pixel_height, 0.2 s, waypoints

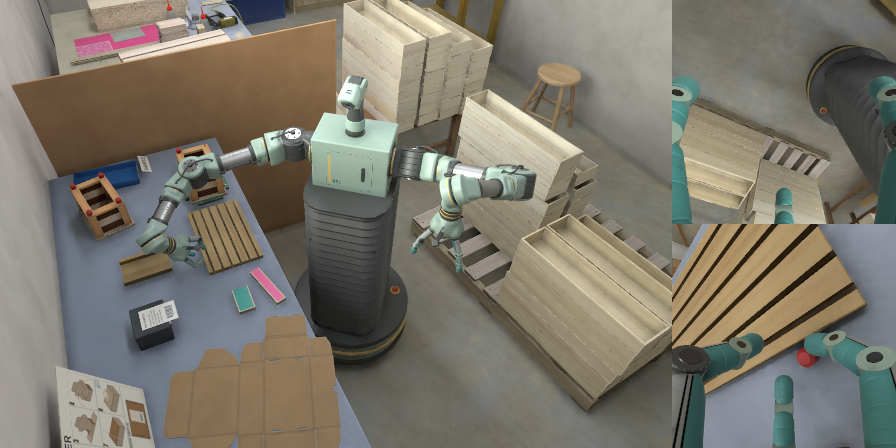R -502 1392 1206, 41 79 45, -52 61 -60, 41, tips 0 -28 147, 24 14 146, -25 14 147. L 314 1124 989, 0 100 0, -100 0 2, 142, tips 0 82 147, 71 -41 147, -71 -41 147. Base. Camera 1444, 0 72 70, 100 0 0

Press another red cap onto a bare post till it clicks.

R198253050501501500500t500499499i500500500m500500500 L441249320 B500500500
